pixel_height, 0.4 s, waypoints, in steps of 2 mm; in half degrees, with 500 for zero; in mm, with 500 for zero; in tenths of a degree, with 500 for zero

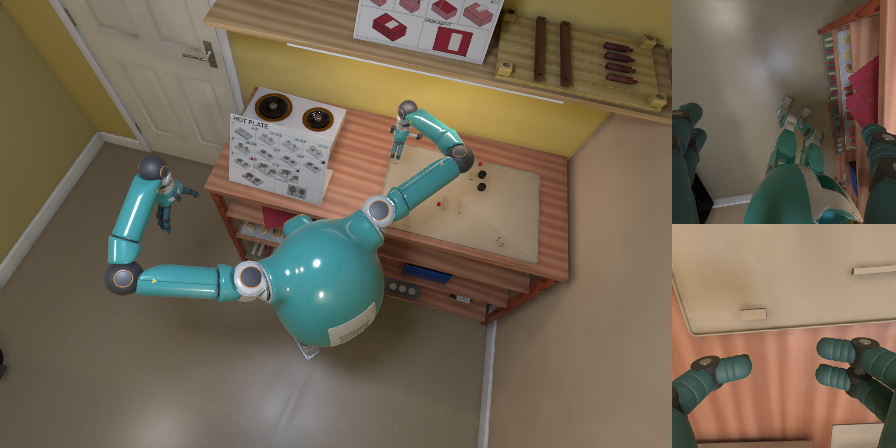R 305 1313 1045, 0 100 -1, -28 -1 -96, 47, tips 0 -32 130, 12 31 131, -12 31 131. L -469 1121 625, 0 100 0, 51 0 86, 126, tips 0 75 145, 12 -74 147, -12 -74 147. Base. Camera 2313, 3 89 46, 100 -3 0

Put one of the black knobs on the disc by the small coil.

R430157500500526499501t500500500i500500500m500500500
